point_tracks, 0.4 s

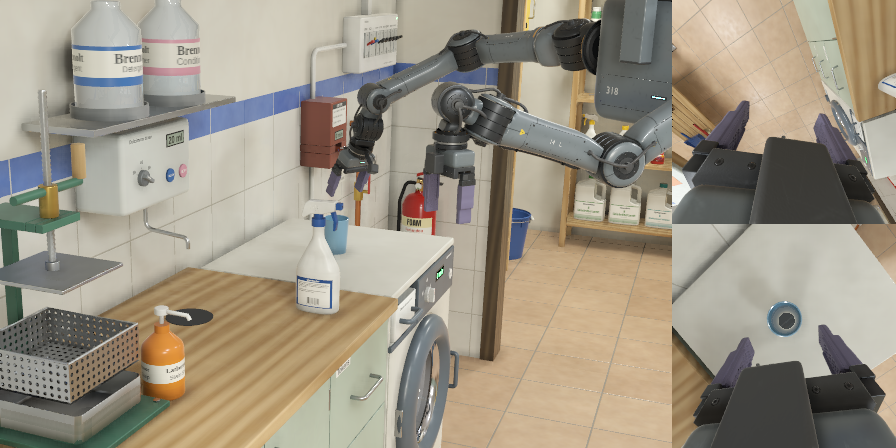R 26 -101 2644, -29 77 56, 78 -15 61, 94. L 212 -25 1793, -2 97 26, -50 -24 84, 94. Base. Camera 776, 2 -97 -26
0: (357.2, 152.6, 2.577)
1: (328.4, 189.9, 2.609)
2: (359.6, 184.8, 2.679)
10: (449.3, 147.9, 1.761)
11: (428.6, 203.3, 1.840)
12: (464.2, 216.6, 1.745)
base: (0.000, 0.000, 0.000)

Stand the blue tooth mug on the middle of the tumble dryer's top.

done
